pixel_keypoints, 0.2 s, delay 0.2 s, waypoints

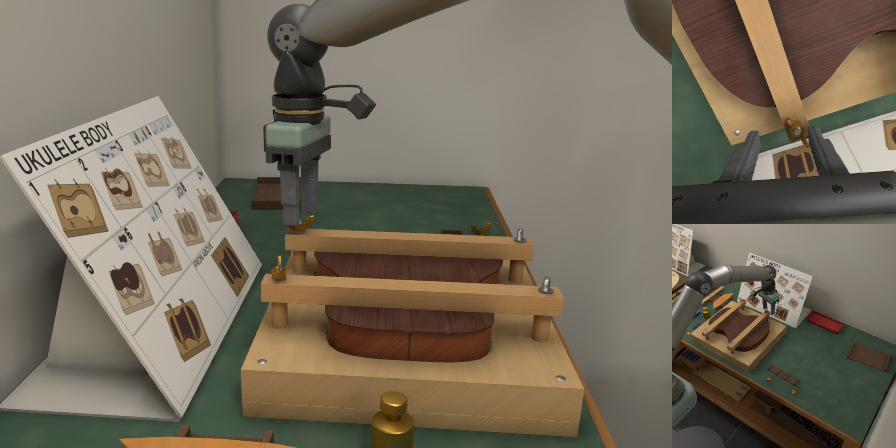R -47 -19 913, -1 95 30, -34 29 -90, 52. Base. Camera 398, 1 -95 -31

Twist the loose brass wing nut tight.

R461348488469474482452491498 B500499500
